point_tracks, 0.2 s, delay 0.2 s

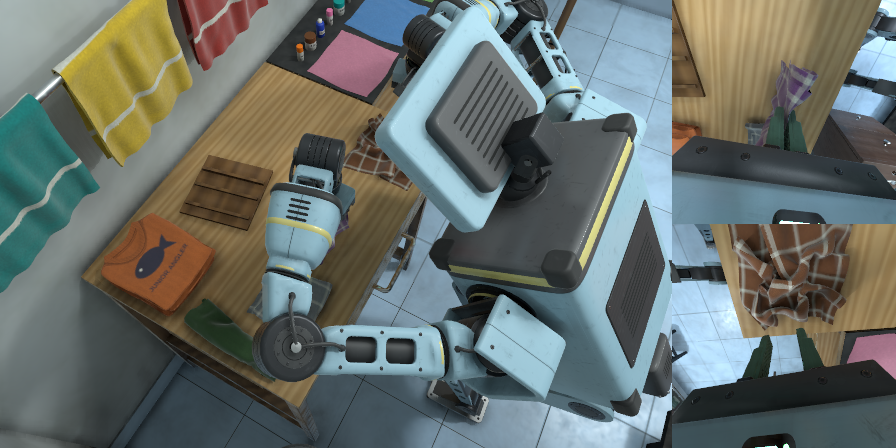R 185 -273 1188, 2 48 88, -93 -30 19, 35. L -23 -13 1013, 1 47 88, 87 44 -24, 4. Base. Camera 1811, -2 -48 -88
0: (419.4, 70.0, 1.083)
1: (424.4, 111.0, 1.183)
2: (402.0, 104.9, 1.193)
10: (321.8, 184.7, 0.907)
11: (328.9, 219.2, 1.010)
12: (318.8, 214.1, 1.016)
base: (0.000, 0.000, 0.000)

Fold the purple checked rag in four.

10: (349.5, 198.8, 0.894)
11: (354.4, 232.7, 0.996)
12: (343.7, 227.2, 1.002)
